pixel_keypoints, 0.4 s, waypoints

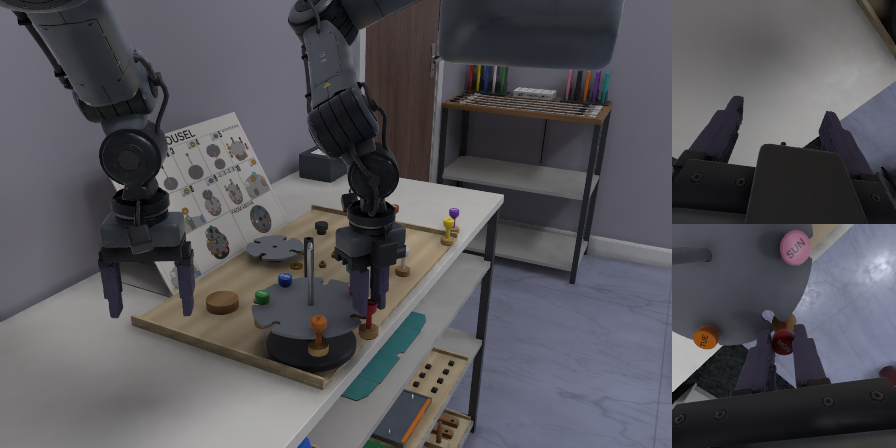R 50 118 969, 0 92 38, 86 -19 47, 22. L -242 106 839, -1 92 38, 100 -2 7, 82. Base. Camera 1420, 0 -92 -38

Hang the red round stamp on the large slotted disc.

R520505512512614517524609506 L307492500356617500277620500 B500500500
